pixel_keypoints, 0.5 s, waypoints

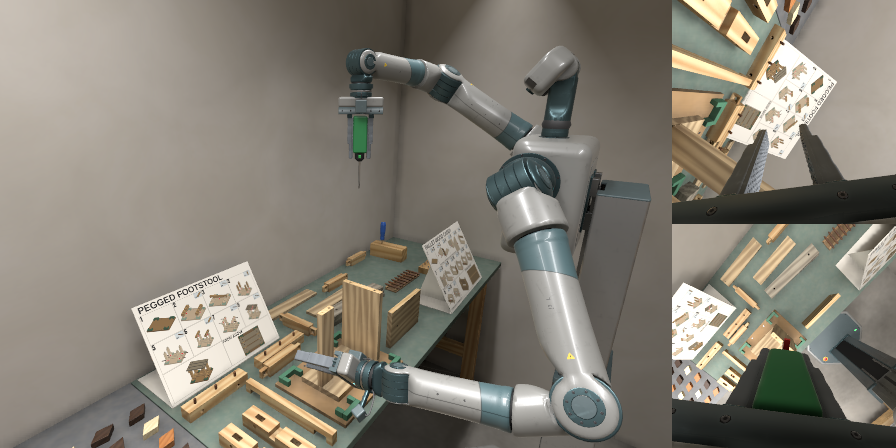R 72 -212 1170, 0 95 31, 100 1 -3, 42. L -76 346 979, -82 1 58, -47 -58 -66, 44. Base. Camera 823, 1 -95 -31

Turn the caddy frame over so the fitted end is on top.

R523333500514394500531394500 L529717531487691539493722513 B500500500
